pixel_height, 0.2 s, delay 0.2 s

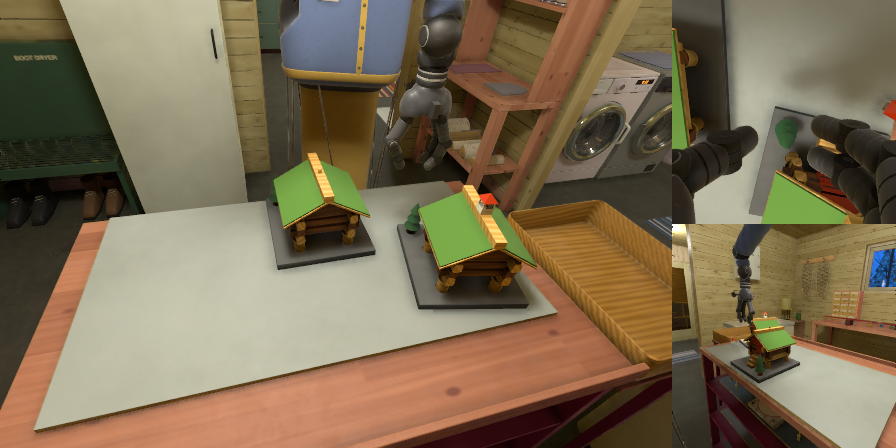R 204 404 712, 1 100 0, 97 -1 23, 44, tips 0 -34 177, 15 33 178, -15 33 178. Base. Camera 617, 3 65 76, 100 -5 0

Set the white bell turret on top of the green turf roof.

R446167181500502500501t500500500i500499500m500500500 B500500500
